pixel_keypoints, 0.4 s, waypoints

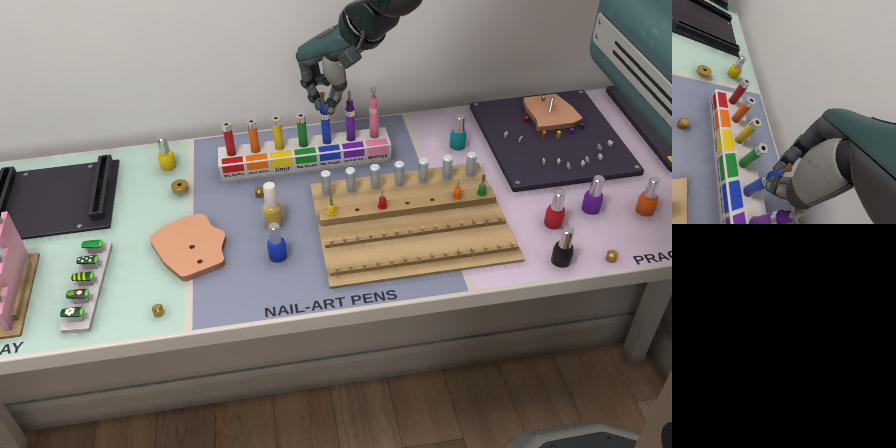R -16 -177 1031, 4 73 68, -78 -40 48, 0, tips 15 39 123, 16 57 125, 7 45 62. Base. Camera 674, -5 -73 -68

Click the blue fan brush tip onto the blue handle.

R485223508495335508485328508t503518493i503482492m500499501 B500500500
